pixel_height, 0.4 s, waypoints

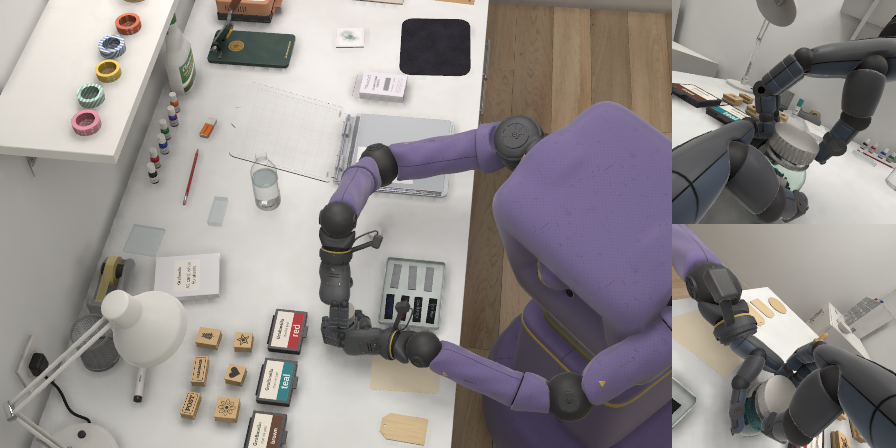R -61 1641 1048, -1 100 0, -14 -1 -99, 42, tips 16 11 105, 26 68 106, 7 68 106. L -68 1691 1058, -44 39 81, 89 5 46, 45, tips 17 -9 105, 26 -69 107, 7 -69 107. Camera 1729, -4 79 61, 100 5 0

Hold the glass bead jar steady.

R341311085499589499485t502532491i500477493m500487497 L339319037500500500485t496471494i500524493m500514497
